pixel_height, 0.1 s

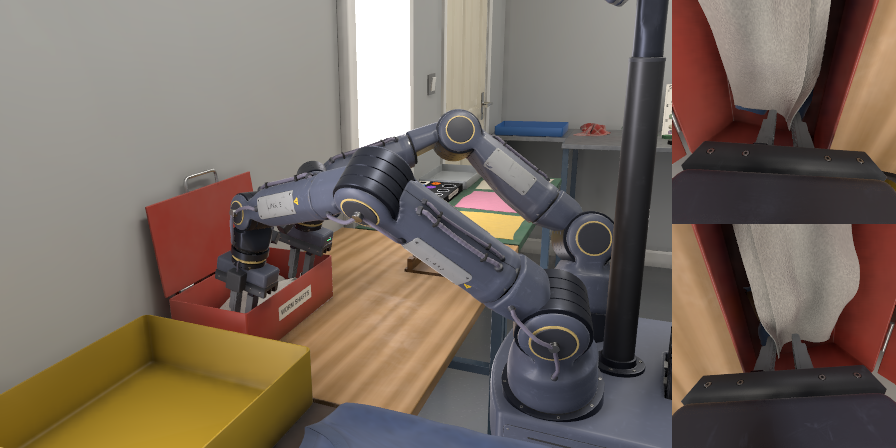R -99 492 1293, -20 97 11, -87 -23 45, 22. L -199 502 1098, -20 98 10, 87 22 -45, 21. Camera 560, -1 28 96, 100 4 0

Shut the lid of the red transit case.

R298273069 L241316061500500500500
